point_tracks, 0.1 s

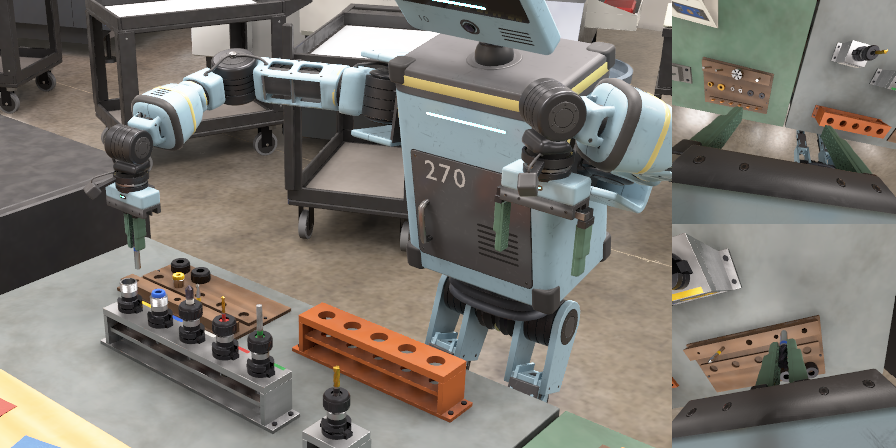R -401 37 2116, -1 92 40, -76 -26 59, 11. L 281 41 1458, 0 91 41, -76 -27 59, 110. Base. Camera 1021, 0 -92 -40
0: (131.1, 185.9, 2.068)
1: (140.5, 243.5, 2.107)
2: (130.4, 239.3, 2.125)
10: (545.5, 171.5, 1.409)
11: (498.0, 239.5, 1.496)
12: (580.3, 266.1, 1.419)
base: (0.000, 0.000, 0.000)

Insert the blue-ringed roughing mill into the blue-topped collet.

0: (134.4, 183.1, 2.016)
1: (142.2, 241.4, 2.058)
2: (135.5, 238.7, 2.070)
10: (545.6, 171.6, 1.409)
11: (498.1, 239.5, 1.496)
12: (580.3, 266.2, 1.419)
